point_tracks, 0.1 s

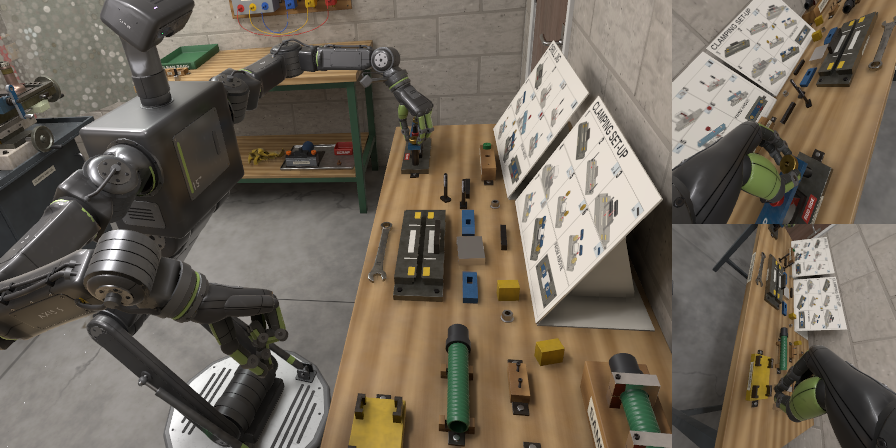R -90 178 671, 37 90 23, 69 -43 59, 0, tips 14 37 123, 19 48 125, 6 44 68, -10 41 60, -22 40 55. L 215 -237 1436, 10 83 54, -70 -33 64, 19, tips 23 -31 123, 23 -67 125, 5 -63 124, -10 -41 58, -21 -40 53. Base. Camera 703, -12 -83 -54
0: (225.7, 279.8, 0.644)
1: (258.9, 366.5, 0.665)
2: (270.9, 357.3, 0.677)
3: (0.014, 0.037, 0.123)
4: (0.019, 0.048, 0.125)
5: (0.006, 0.044, 0.068)
6: (-0.010, 0.041, 0.060)
7: (-0.022, 0.040, 0.055)
10: (412.6, 94.0, 1.371)
11: (408.0, 134.8, 1.449)
12: (419.3, 138.0, 1.424)
13: (0.023, -0.031, 0.123)
14: (0.023, -0.067, 0.125)
15: (0.005, -0.063, 0.124)
16: (-0.010, -0.041, 0.058)
17: (-0.021, -0.040, 0.053)
base: (0.000, 0.000, 0.000)

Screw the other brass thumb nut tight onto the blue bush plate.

0: (225.6, 279.9, 0.644)
1: (258.8, 366.6, 0.665)
2: (270.7, 357.4, 0.677)
3: (0.015, 0.040, 0.122)
4: (0.018, 0.050, 0.125)
6: (-0.010, 0.042, 0.061)
7: (-0.021, 0.040, 0.055)
10: (412.3, 93.9, 1.370)
11: (410.8, 135.0, 1.444)
12: (416.2, 137.7, 1.426)
13: (0.014, -0.058, 0.112)
14: (0.021, -0.048, 0.119)
15: (0.006, -0.054, 0.120)
16: (-0.011, -0.042, 0.056)
17: (-0.021, -0.041, 0.052)
